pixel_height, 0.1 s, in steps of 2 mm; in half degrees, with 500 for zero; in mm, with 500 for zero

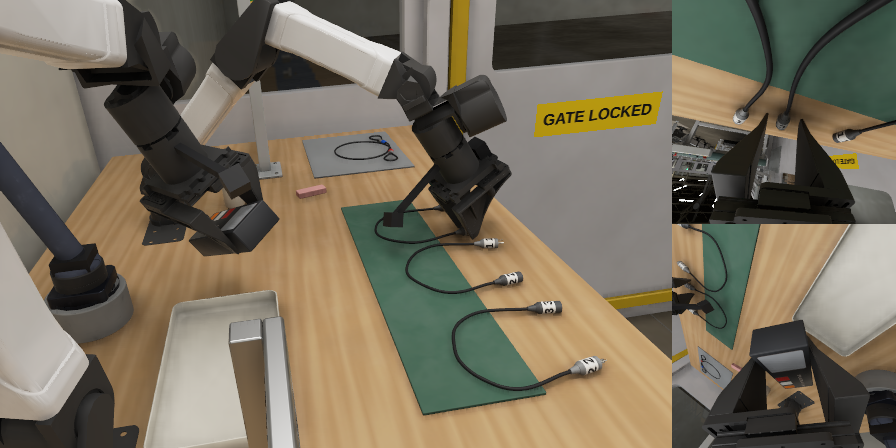R -122 275 548, 31 91 28, -60 41 -69, 55. L 184 391 745, 51 84 17, -32 0 95, 40. Camera 1255, -3 45 89, 100 6 0

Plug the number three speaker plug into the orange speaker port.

R246228490500500500495 L463226432500500501501
